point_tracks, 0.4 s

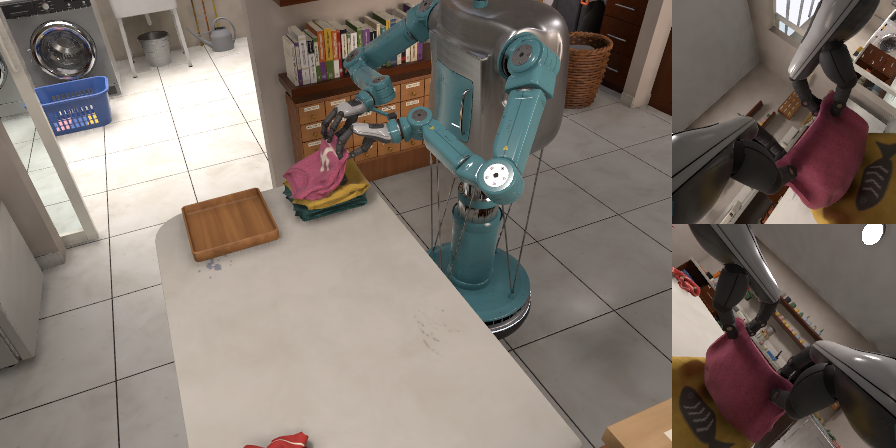R -14 -251 1523, -52 82 24, -59 -14 -79, 2, tips 19 41 122, 24 59 126, 4 59 125. L 25 -187 1436, -59 71 39, 81 50 31, 2, tips 17 -42 122, 17 -59 125, 4 -58 125. Base. Camera 899, -7 -79 -61
0: (351.9, 101.2, 1.495)
1: (332.5, 138.3, 1.532)
2: (327.9, 136.2, 1.515)
3: (0.019, 0.041, 0.122)
4: (0.024, 0.059, 0.126)
5: (0.004, 0.059, 0.125)
10: (370.9, 120.7, 1.389)
11: (347.3, 157.1, 1.439)
12: (340.9, 152.8, 1.433)
13: (0.017, -0.042, 0.122)
14: (0.017, -0.059, 0.125)
15: (0.004, -0.058, 0.125)
base: (0.000, 0.000, 0.000)

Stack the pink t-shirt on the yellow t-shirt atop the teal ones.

0: (358.9, 107.1, 1.514)
1: (337.7, 142.6, 1.547)
2: (333.9, 140.5, 1.531)
3: (0.019, 0.063, 0.112)
4: (0.020, 0.040, 0.117)
5: (0.004, 0.049, 0.121)
10: (378.1, 127.4, 1.408)
11: (352.6, 162.1, 1.455)
12: (347.1, 158.0, 1.448)
13: (0.019, -0.064, 0.111)
14: (0.020, -0.038, 0.116)
15: (0.004, -0.049, 0.121)
